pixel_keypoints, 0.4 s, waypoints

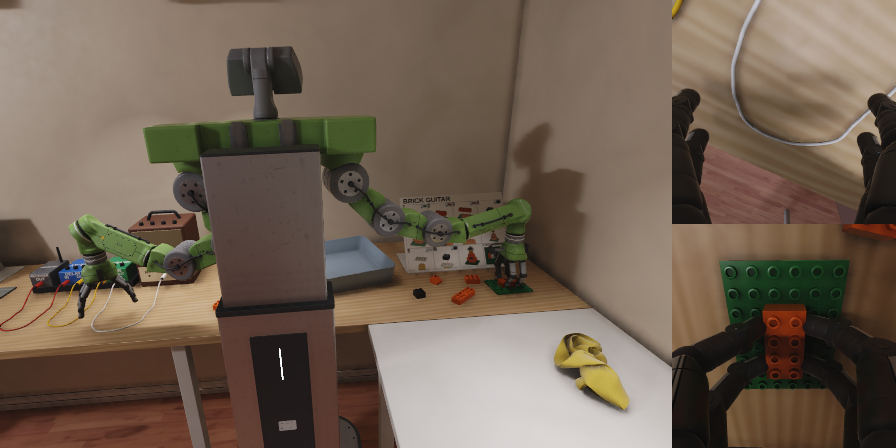R 606 198 1310, 3 94 33, -14 -32 94, 24, tips 18 -19 146, 18 21 145, -18 20 145, -18 -20 146. L -728 255 1194, 4 94 33, 82 -22 54, 126, tips 18 74 147, 18 -74 147, -18 -74 147, -18 74 147. Base. Camera 673, -4 -94 -33

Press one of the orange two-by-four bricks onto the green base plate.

R675537500675589497666578504t500499500i500501500m500502500r500499500 L264567500298607500246629500 B500500500
